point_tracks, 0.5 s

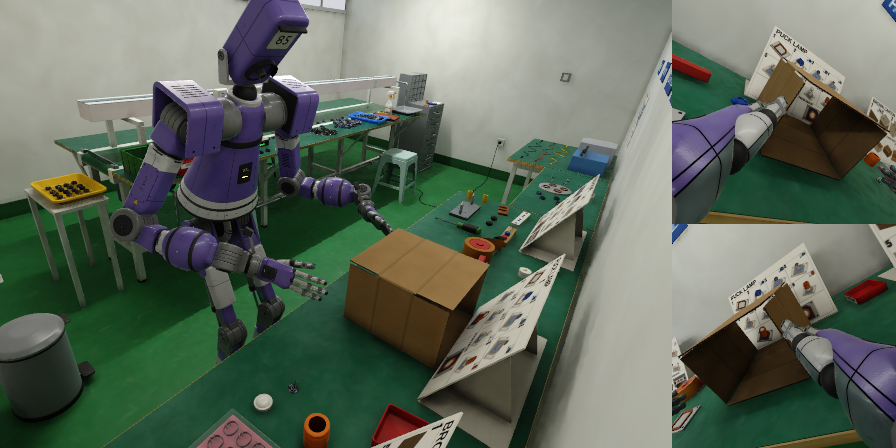R -84 135 1080, 66 11 74, 67 35 -65, 29, tips 55 104 74, 27 143 97, 4 153 102, -18 145 97. L 99 41 1294, -47 69 -55, -87 -25 42, 30, tips 55 -103 75, 27 -143 97, 5 -153 102, -18 -145 97. Base. Camera 1522, 8 -88 -46
0: (272.6, 269.4, 0.992)
1: (300.3, 266.7, 1.097)
2: (311.0, 274.2, 1.064)
3: (0.055, 0.104, 0.074)
4: (0.027, 0.143, 0.097)
5: (0.004, 0.153, 0.102)
6: (-0.018, 0.145, 0.097)
10: (378.3, 211.4, 1.360)
11: (357.6, 233.1, 1.305)
12: (370.8, 237.0, 1.284)
13: (0.055, -0.103, 0.075)
14: (0.027, -0.143, 0.097)
15: (0.005, -0.153, 0.102)
16: (-0.018, -0.145, 0.097)
base: (0.000, 0.000, 0.000)

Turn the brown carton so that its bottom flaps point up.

0: (275.2, 275.6, 1.002)
1: (305.8, 260.1, 1.094)
2: (316.0, 269.7, 1.065)
10: (378.5, 217.1, 1.364)
11: (358.0, 230.1, 1.281)
12: (371.2, 235.6, 1.265)
13: (0.056, -0.104, 0.075)
